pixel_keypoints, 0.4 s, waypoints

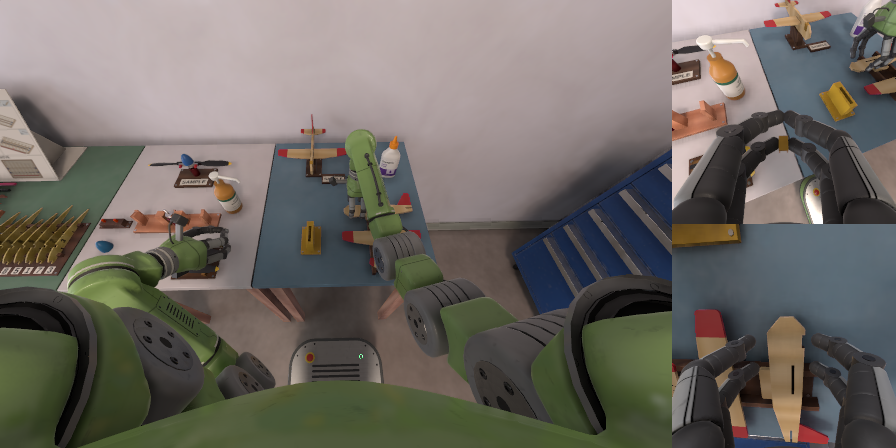R 70 -61 818, 1 60 80, -3 -80 60, 61, tips 18 -39 147, 18 38 146, -18 38 146, -18 -38 146. L -297 36 595, 24 -24 94, 95 28 -17, 0, tips 18 6 146, 18 -7 146, -18 -12 147, -18 11 147. Base. Camera 715, 0 -53 -85

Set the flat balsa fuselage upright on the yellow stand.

R521442520519492515518464521t500500500i500500500m500500500r500500500 L345544500389522499381516501t500499499i500503498m500508497r500492497
